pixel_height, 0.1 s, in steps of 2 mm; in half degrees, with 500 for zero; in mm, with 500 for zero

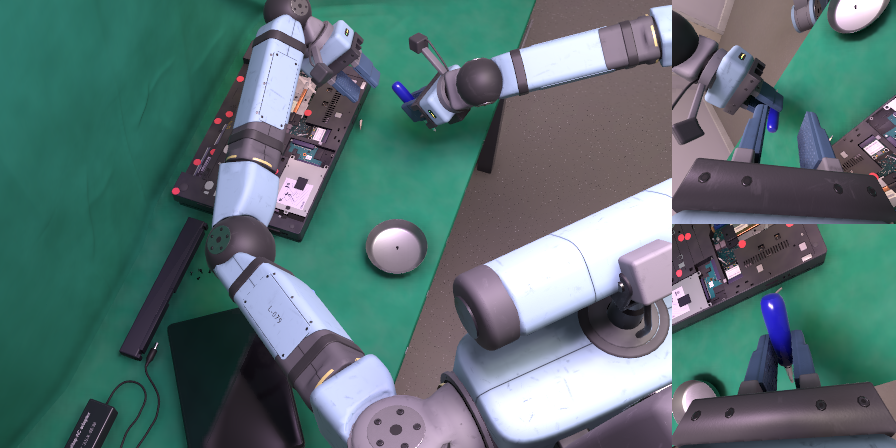R 80 1363 990, -54 78 32, 56 5 83, 19. L -13 1278 976, 67 67 -32, -73 67 -13, 36. Camera 2236, -4 87 49, 100 4 0

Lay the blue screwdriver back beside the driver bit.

R412106432493516498481 L340091491500500500540
